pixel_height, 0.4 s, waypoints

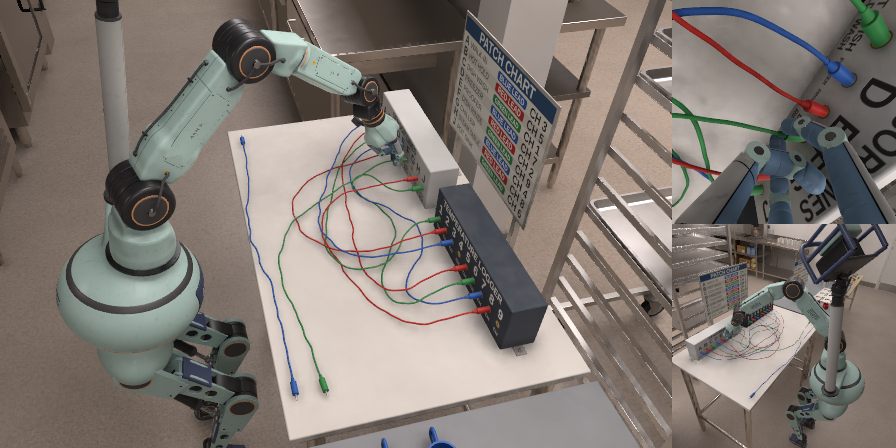R 164 980 1304, 41 91 10, 88 -42 22, 17, tips 0 28 101, 10 -1 146, -10 -2 146. Base. Camera 1037, 0 68 73, 100 0 0

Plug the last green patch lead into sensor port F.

R397157058501500499497i499504499m499510502 B500500500
